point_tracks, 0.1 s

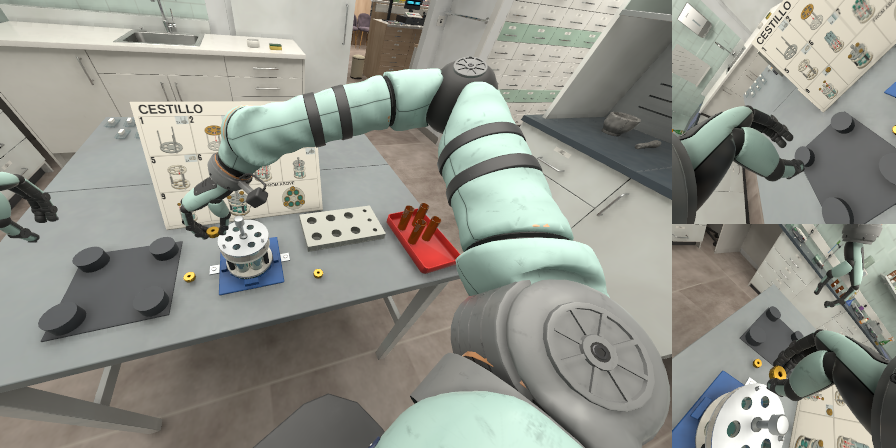R -225 13 433, -9 70 71, -98 7 -20, 15, tips 13 26 104, 20 54 105, 5 54 105. L -444 2 350, -9 69 71, 30 70 -65, 28, tips 13 -19 105, 20 -59 106, 5 -60 106. Base. Camera 495, 10 -69 -71
0: (190.1, 174.9, 0.348)
1: (222.7, 229.1, 0.437)
2: (202.1, 230.6, 0.430)
3: (0.013, 0.026, 0.104)
4: (0.020, 0.054, 0.105)
5: (0.005, 0.054, 0.105)
10: (-51.4, 150.2, 0.264)
11: (27.3, 236.0, 0.334)
12: (44.2, 213.2, 0.365)
13: (0.013, -0.019, 0.105)
14: (0.020, -0.059, 0.106)
15: (0.005, -0.060, 0.106)
base: (0.000, 0.000, 0.000)

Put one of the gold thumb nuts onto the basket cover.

0: (199.2, 183.9, 0.365)
1: (224.4, 234.4, 0.453)
2: (213.0, 235.2, 0.449)
3: (0.013, 0.035, 0.102)
4: (0.019, 0.049, 0.104)
5: (0.005, 0.050, 0.103)
10: (-50.0, 149.7, 0.264)
11: (28.2, 235.6, 0.335)
12: (45.0, 212.8, 0.365)
15: (0.005, -0.060, 0.105)
